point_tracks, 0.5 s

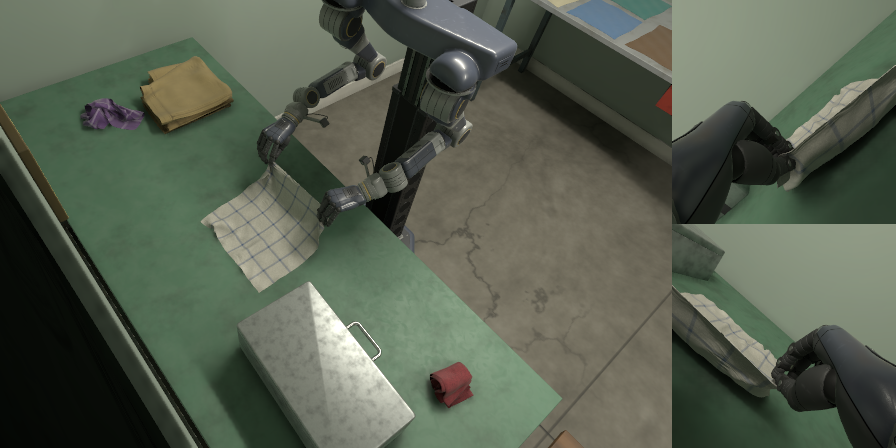R -204 -197 1531, -37 84 40, -40 24 -88, 0, tips 16 50 120, 23 55 125, 3 55 124, -13 52 122, -28 54 110. L -41 -25 1427, -57 63 53, 73 10 67, 0, tips 14 -42 125, 22 -50 126, 4 -49 125, -13 -47 122, -28 -49 109. Base. Camera 2041, 10 -59 -80
0: (282.6, 125.8, 1.483)
1: (272.0, 160.3, 1.540)
2: (268.7, 161.2, 1.523)
3: (0.016, 0.050, 0.120)
4: (0.023, 0.055, 0.125)
5: (0.003, 0.055, 0.124)
6: (-0.013, 0.052, 0.122)
7: (-0.028, 0.054, 0.110)
10: (344.5, 187.0, 1.364)
11: (323.5, 214.8, 1.434)
12: (318.4, 214.1, 1.420)
13: (0.014, -0.042, 0.125)
14: (0.022, -0.050, 0.126)
15: (0.004, -0.049, 0.125)
16: (-0.013, -0.047, 0.122)
17: (-0.028, -0.049, 0.109)
base: (0.000, 0.000, 0.000)

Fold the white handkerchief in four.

0: (284.3, 125.7, 1.489)
1: (273.7, 160.1, 1.546)
2: (270.4, 160.9, 1.529)
3: (0.019, 0.065, 0.112)
4: (0.020, 0.042, 0.119)
5: (0.004, 0.049, 0.121)
10: (346.4, 186.8, 1.370)
11: (325.5, 214.5, 1.440)
12: (320.4, 213.7, 1.427)
13: (0.019, -0.073, 0.110)
14: (0.019, -0.033, 0.118)
15: (0.005, -0.040, 0.121)
16: (-0.013, -0.048, 0.122)
